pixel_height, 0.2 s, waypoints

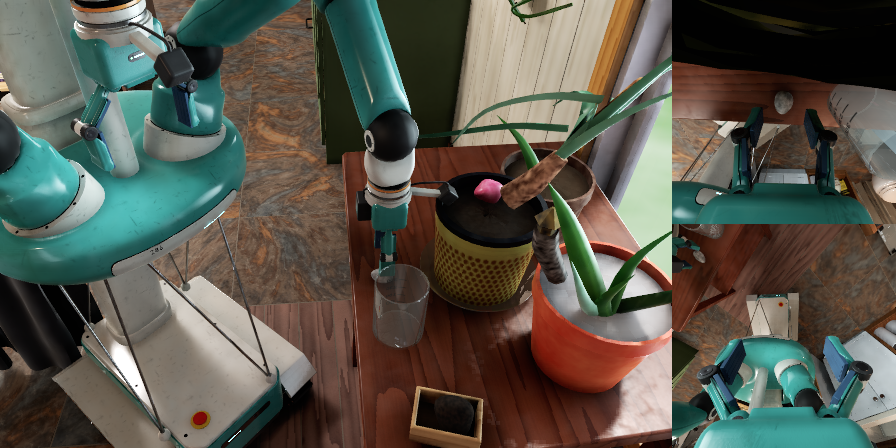R -210 337 508, 0 100 0, -66 0 -75, 96. L 70 651 645, 0 100 0, 6 0 -100, 54. Camera 711, -1 67 74, 100 2 0

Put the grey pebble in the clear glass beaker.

R148143375 L383263038500500500500
